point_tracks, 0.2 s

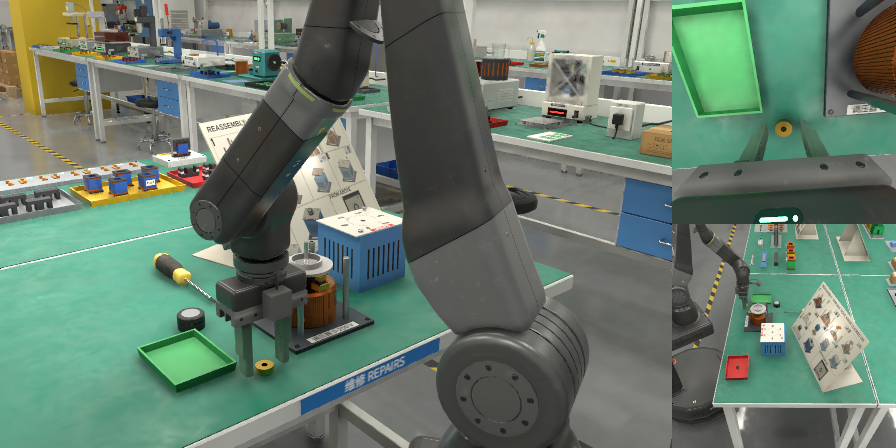R -95 180 856, -1 95 33, 77 -20 60, 46. Base. Camera 469, 1 -95 -32
0: (260.7, 275.1, 0.817)
1: (242.3, 366.2, 0.837)
2: (283.8, 349.9, 0.876)
base: (0.000, 0.000, 0.000)

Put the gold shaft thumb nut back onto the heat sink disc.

0: (260.6, 276.3, 0.817)
1: (242.0, 367.3, 0.836)
2: (283.6, 351.1, 0.876)
